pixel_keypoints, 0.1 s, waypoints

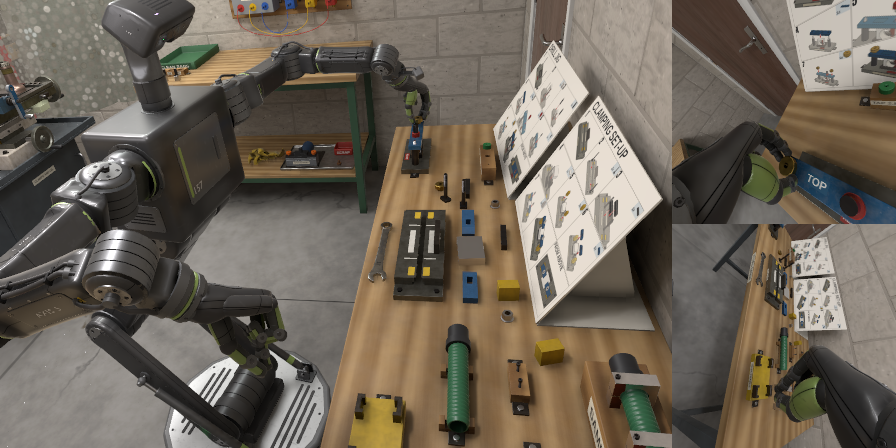R -91 178 671, 37 90 23, 69 -43 59, 0, tips 14 38 123, 19 48 125, 6 44 68, -10 41 60, -22 40 55. L 240 -314 1544, 11 83 54, -74 43 -51, 26, tips 15 -27 124, 24 -68 125, 6 -68 125, -9 -40 62, -21 -39 56. Base. Camera 703, -12 -83 -54

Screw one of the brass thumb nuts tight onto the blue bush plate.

R390584499423713499435700499t501502499i500503500m500500500r500500500l501500501 L578280500578342503583337498t501481494i499511497m500510496r499500499l501500500 B500500501
